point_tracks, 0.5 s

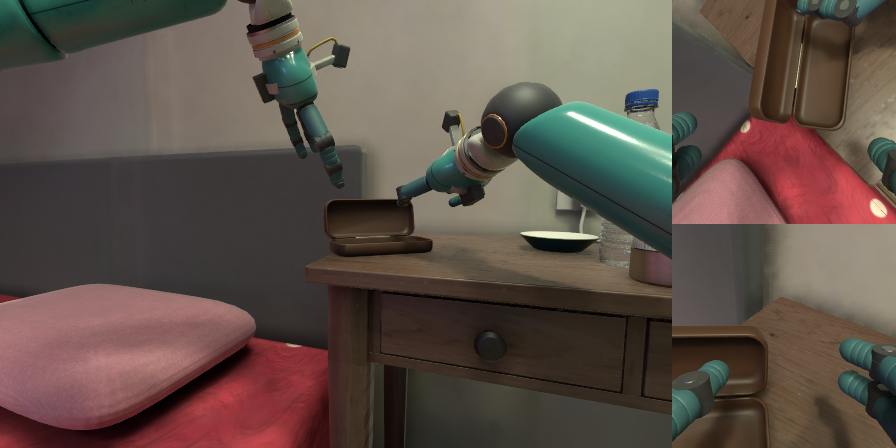R 151 -42 572, -13 25 96, 97 -15 17, 69, tips 0 -44 145, 12 43 146, -12 43 146. L -22 -91 499, 29 76 58, 36 48 -80, 108, tips 0 63 145, 12 -62 147, -12 -62 147. Camera 853, 0 -100 -9
0: (464.0, 167.2, 0.457)
1: (402.4, 201.1, 0.564)
2: (453.6, 193.3, 0.580)
3: (0.000, -0.044, 0.145)
4: (0.012, 0.043, 0.146)
5: (-0.012, 0.043, 0.146)
10: (287.9, 73.5, 0.429)
11: (335.4, 175.6, 0.448)
12: (306.1, 145.1, 0.550)
13: (0.000, 0.063, 0.145)
14: (0.012, -0.062, 0.147)
15: (-0.012, -0.062, 0.147)

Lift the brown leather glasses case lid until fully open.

0: (493.5, 112.6, 0.393)
1: (421.4, 178.3, 0.491)
2: (479.0, 170.6, 0.508)
10: (288.0, 73.3, 0.429)
11: (335.6, 175.5, 0.448)
12: (306.1, 145.0, 0.550)
15: (-0.012, -0.063, 0.146)
